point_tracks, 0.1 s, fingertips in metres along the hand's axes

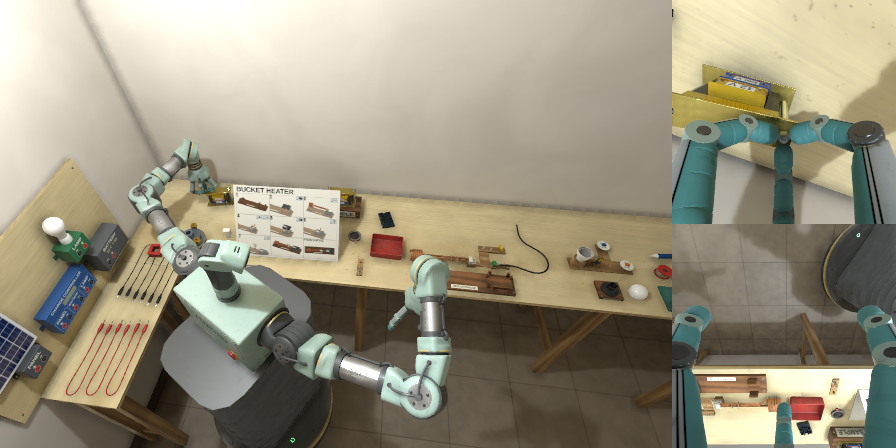R 237 273 1122, 2 64 77, -79 -46 40, 142, tips 0 -82 147, 71 41 147, -71 41 147. L -592 -150 1726, 2 63 77, -65 60 -47, 13, tips 0 15 133, 13 -7 132, -12 -8 133. Base. Camera 1300, -2 -64 -77
0: (421.4, 295.3, 1.030)
1: (439.8, 331.0, 1.090)
2: (391.7, 300.4, 1.154)
3 thumb: (0.000, -0.082, 0.147)
4 index: (0.071, 0.041, 0.147)
5 middle: (-0.071, 0.041, 0.147)
10: (196.7, 170.4, 1.633)
11: (201.8, 192.0, 1.718)
12: (207.7, 187.9, 1.734)
13 thumb: (0.000, 0.015, 0.133)
14 index: (0.013, -0.007, 0.132)
15 middle: (-0.012, -0.008, 0.133)
base: (0.000, 0.000, 0.000)

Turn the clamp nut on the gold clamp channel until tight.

0: (421.5, 295.4, 1.030)
1: (439.8, 331.0, 1.090)
2: (391.7, 300.4, 1.154)
10: (196.7, 170.4, 1.633)
11: (201.8, 192.1, 1.718)
12: (207.7, 187.9, 1.734)
15 middle: (-0.013, -0.008, 0.133)
